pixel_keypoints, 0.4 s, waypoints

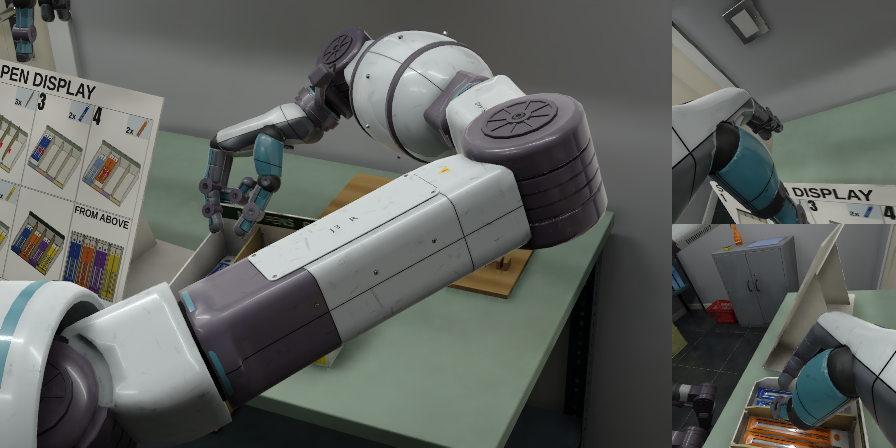R -134 -4 1428, -22 97 -10, -90 -17 40, 4, tips 22 41 153, 24 76 155, 8 55 93. L -394 -261 1497, 5 85 52, -9 52 -85, 119, tips 22 14 152, 30 -130 154, 6 -130 154. Base. Camera 852, -5 -85 -52

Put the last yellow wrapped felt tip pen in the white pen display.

R485308523481442549468439548t500507500i501493500m500500500 L190108501190237501222180501 B500500500
